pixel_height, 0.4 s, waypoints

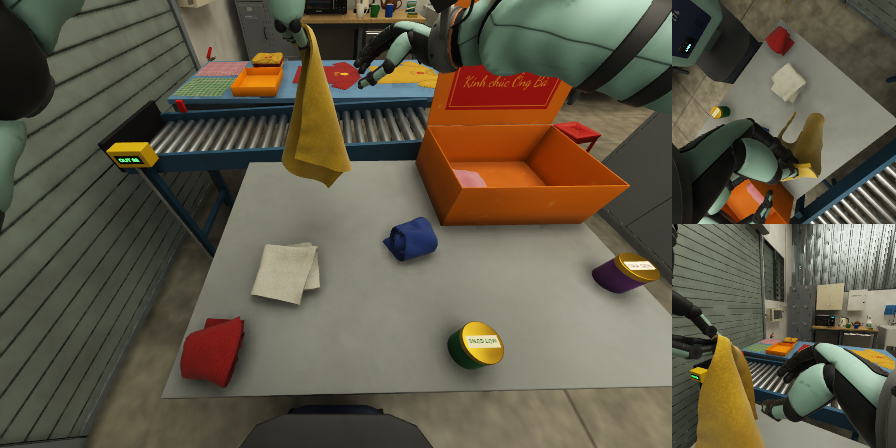R 44 125 423, -77 62 11, -5 -24 97, 34, tips 13 16 105, 18 63 105, 4 63 105. L -57 77 415, 5 64 76, -13 -76 64, 0, tips 11 -32 105, 18 -39 104, 3 -40 106. Base. Head 0 36. Camera 473, 0 77 64, 100 0 0

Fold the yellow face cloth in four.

R362071348500500500499t500500500i500500500m500500500 L295035396t508459474i496525484m502516490
